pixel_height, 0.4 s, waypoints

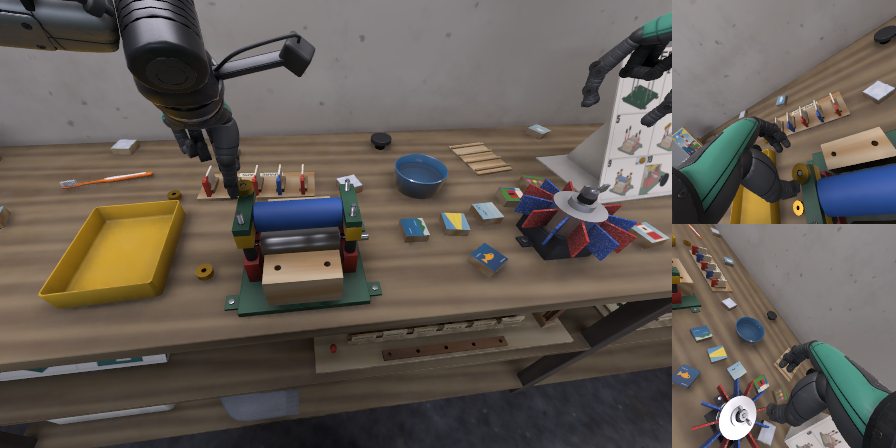R 400 149 387, 0 100 0, -53 0 85, 57, tips 15 11 125, 24 82 126, 6 83 126, -10 40 66, -21 40 59. L -147 238 333, -2 100 0, 37 1 -93, 48, tips 13 -11 125, 24 -74 125, 6 -75 125, -10 -40 66, -21 -39 60. Base. Head -7 36. Camera 394, 1 71 70, 100 -2 0

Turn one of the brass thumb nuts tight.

R619105243500500500501t500499500m500500500r500500500l500500500 L246165154500500500487t505486500i500500500m500499500l500500499 B500500500 E499500
